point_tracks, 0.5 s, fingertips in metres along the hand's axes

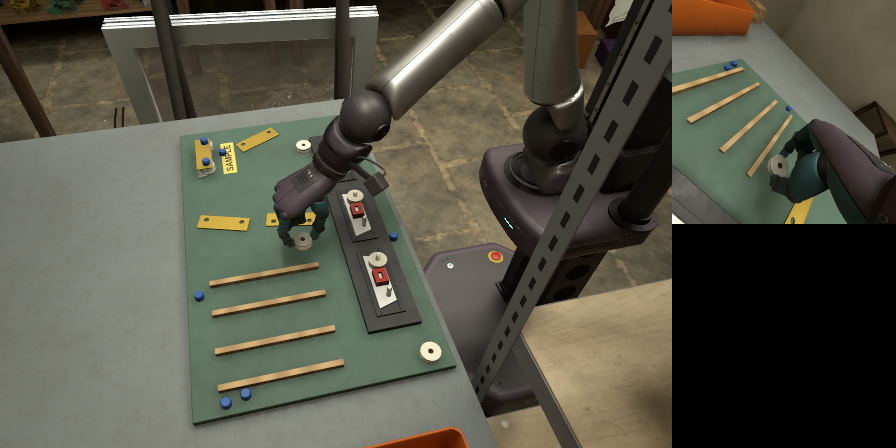R -58 23 861, -2 67 74, -92 28 -27, 15, tips 15 25 125, 16 66 126, 7 44 64, -10 41 57, -21 40 52. Base. Camera 737, 1 -66 -75
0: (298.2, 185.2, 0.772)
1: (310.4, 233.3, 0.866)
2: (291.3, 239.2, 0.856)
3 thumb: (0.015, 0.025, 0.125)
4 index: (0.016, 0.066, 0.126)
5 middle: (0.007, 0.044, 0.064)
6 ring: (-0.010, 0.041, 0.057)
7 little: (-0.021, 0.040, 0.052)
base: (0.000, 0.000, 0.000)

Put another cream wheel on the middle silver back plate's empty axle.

0: (364.4, 158.8, 0.818)
1: (366.1, 207.7, 0.911)
2: (356.0, 210.8, 0.906)
3 thumb: (0.016, 0.038, 0.121)
4 index: (0.017, 0.055, 0.123)
5 middle: (0.007, 0.045, 0.063)
6 ring: (-0.010, 0.042, 0.056)
7 little: (-0.021, 0.041, 0.051)
